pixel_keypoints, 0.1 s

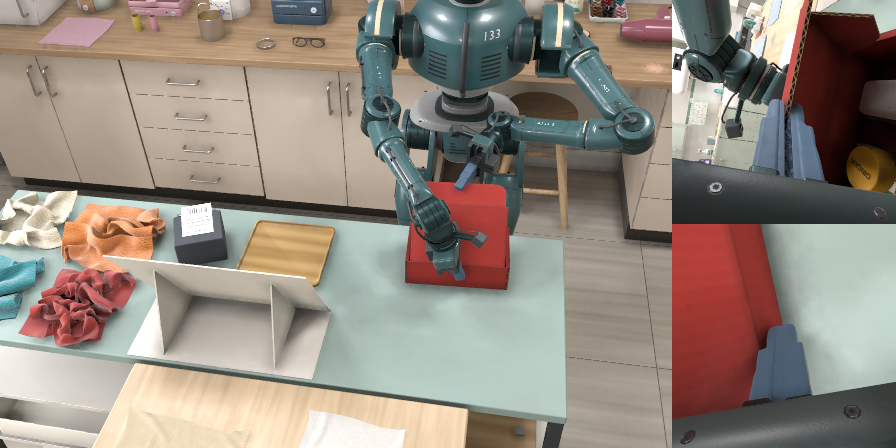R 279 113 1689, 38 63 67, -14 76 -63, 0. L 284 -85 1708, -54 72 -44, 10 57 81, 2. Base. Camera 1273, -6 -75 -66

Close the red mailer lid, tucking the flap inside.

R606524500622567500621577500 L645404512622451502622443506
